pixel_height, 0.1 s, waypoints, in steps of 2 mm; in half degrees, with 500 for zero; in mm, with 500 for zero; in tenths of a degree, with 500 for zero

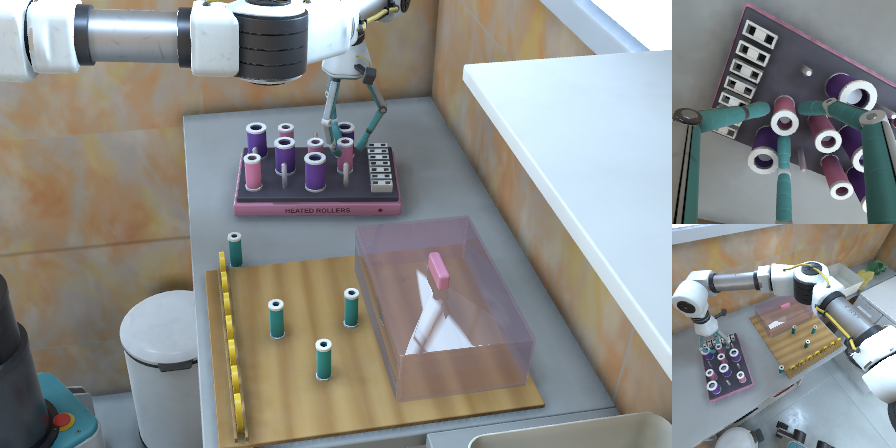R 21 763 1330, 0 100 0, -100 0 5, 37, tips 0 -25 199, 21 12 200, -22 12 199. Base. Camera 1678, 0 58 82, 100 0 0

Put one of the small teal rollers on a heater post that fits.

R344135467500502500501t500500500i501500500m500500500 B500499500
